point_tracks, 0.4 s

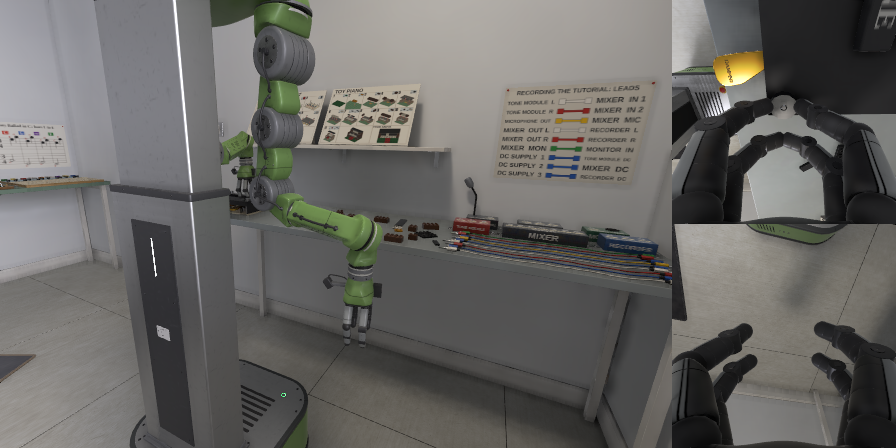R 54 269 774, -2 97 24, 23 -23 94, 60, tips 18 -38 147, 18 38 147, -18 38 147, -18 -38 147. L -401 -121 1444, 4 98 22, 48 -21 85, 18, tips 19 16 145, 18 -18 146, -18 -5 141, -18 5 141. Base. Camera 1107, 2 -97 -24
0: (358.7, 286.6, 0.744)
1: (353.9, 340.4, 0.736)
2: (359.3, 322.3, 0.812)
3: (0.018, -0.038, 0.147)
4: (0.018, 0.038, 0.147)
5: (-0.018, 0.038, 0.147)
6: (-0.018, -0.038, 0.147)
10: (246.0, 170.8, 1.418)
11: (251.6, 196.3, 1.460)
12: (245.7, 197.5, 1.428)
13: (0.019, 0.016, 0.145)
14: (0.018, -0.018, 0.146)
15: (-0.018, -0.005, 0.141)
16: (-0.018, 0.005, 0.141)
base: (0.000, 0.000, 0.000)

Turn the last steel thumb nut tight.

3: (0.018, -0.039, 0.147)
10: (245.3, 170.7, 1.414)
11: (249.7, 196.8, 1.445)
12: (244.9, 197.2, 1.430)
13: (0.018, -0.009, 0.132)
14: (0.018, 0.021, 0.123)
15: (-0.018, 0.019, 0.126)
16: (-0.018, -0.019, 0.126)
